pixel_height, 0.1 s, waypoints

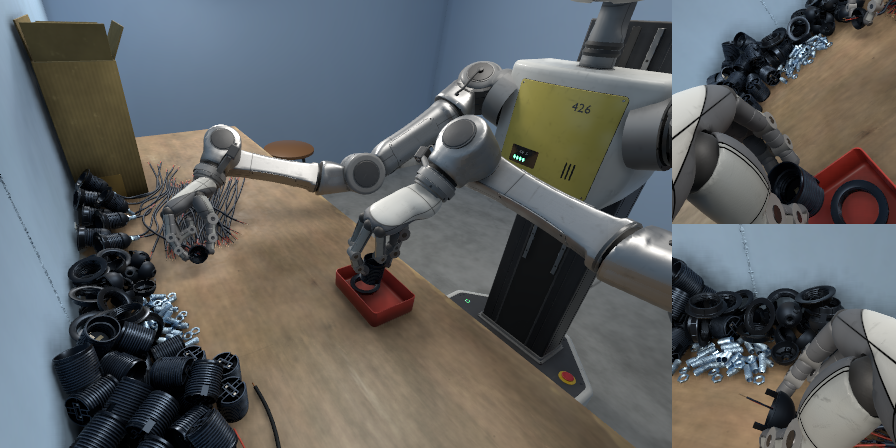R -251 409 562, 33 76 -56, -86 -1 -52, 17, tips 15 27 134, 16 71 135, 7 48 67, -11 46 60. L 81 363 486, -10 99 -1, 90 9 43, 31, tips 15 -27 134, 26 -73 135, 7 -74 135, -11 -47 60. Camera 455, 2 51 86, 100 -4 0

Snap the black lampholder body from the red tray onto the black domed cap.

R203245050494490499486t504540484i508461482m500500500r500500500 L360253097499512513486t503463486i497518495m499518493r500501500
